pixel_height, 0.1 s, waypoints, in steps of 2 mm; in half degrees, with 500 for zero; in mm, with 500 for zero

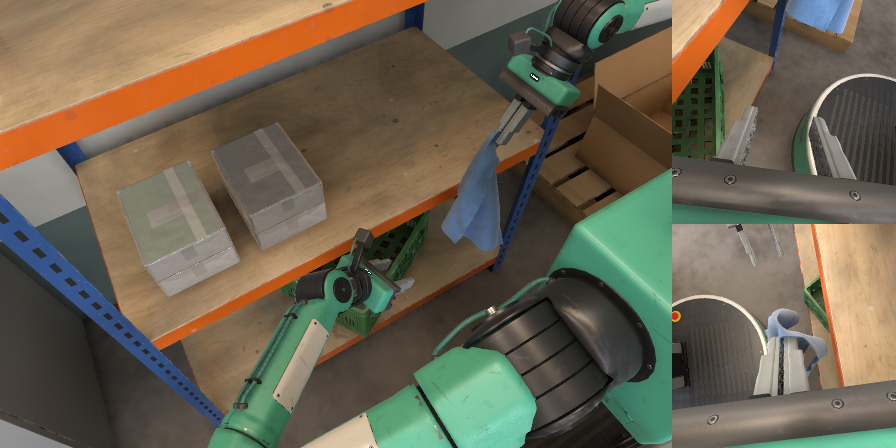R 236 588 588, -46 85 -25, -49 -1 87, 2. L 56 812 458, 60 62 50, 67 -6 -74, 50. Camera 1412, -6 81 58, 100 7 0

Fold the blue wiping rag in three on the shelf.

R500135412501500499498 L395273300
